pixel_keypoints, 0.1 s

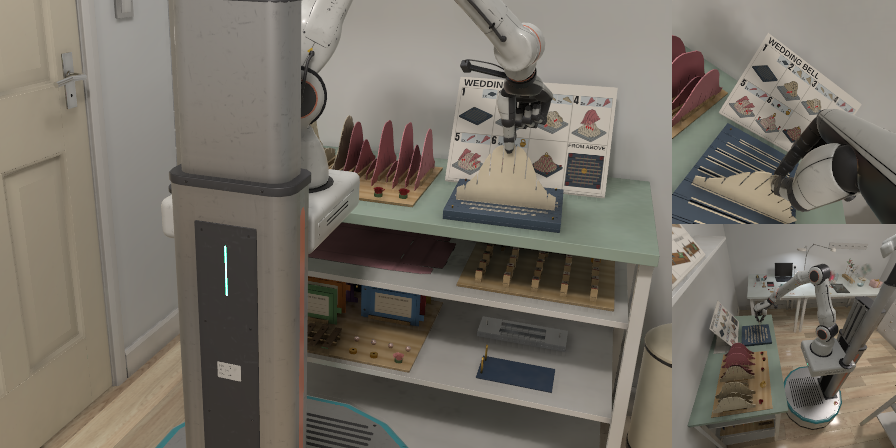R 413 -190 1777, 0 90 43, 40 -40 82, 0, tips 21 58 176, 23 76 178, 9 64 89, -14 61 79, -31 60 72. Base. Camera 1372, 2 -94 -35

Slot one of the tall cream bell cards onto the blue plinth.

R677307501t502512496i502488496m500500500r500500500l501500500 B500500500
